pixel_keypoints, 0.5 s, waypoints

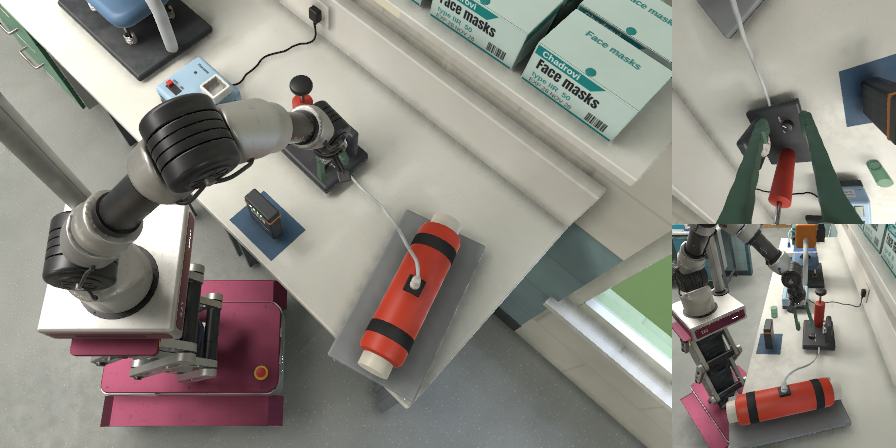R -7 -134 1216, 6 18 98, -78 62 -6, 47. Camera 1224, 1 -40 -92

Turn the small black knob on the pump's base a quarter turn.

R492362525499384525484415513
